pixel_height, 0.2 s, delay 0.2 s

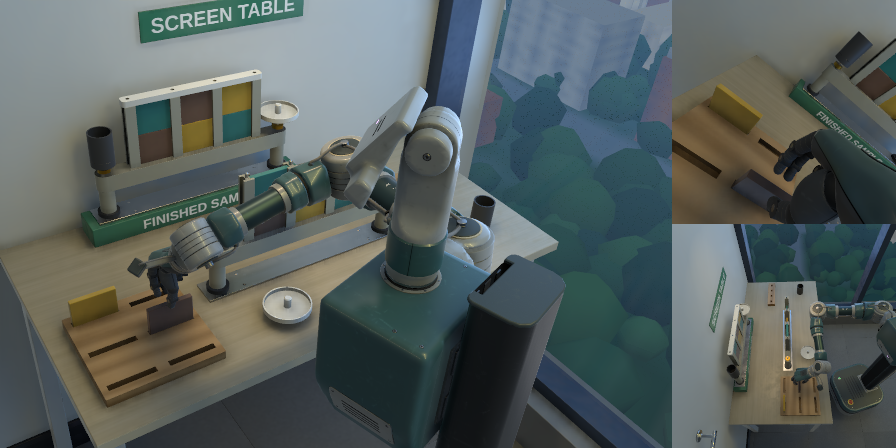R -257 972 1083, -3 100 1, -58 -3 82, 25, tips 15 27 125, 24 66 125, 6 67 125, -10 40 66, -22 39 59. Base. Camera 1073, 4 58 81, 100 -7 0

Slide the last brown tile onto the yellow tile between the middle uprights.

R166306072500500500489t500506500i500494500m500495500r500500499l500500500 B500500500
